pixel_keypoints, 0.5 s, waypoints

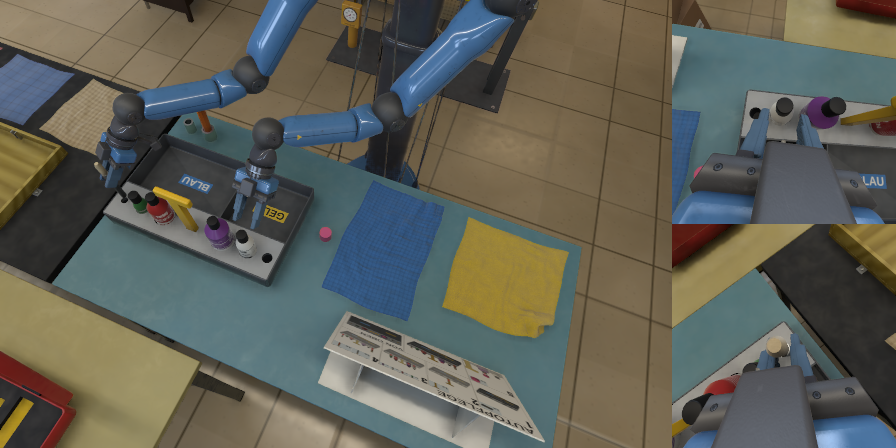R -610 -119 1089, -51 71 49, -64 -69 34, 20. L -224 -12 1017, -31 87 39, -90 -40 19, 41. Base. Camera 1911, 2 -45 -89

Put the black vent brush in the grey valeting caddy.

R284382497274439500271431494 L422426500 B500500500
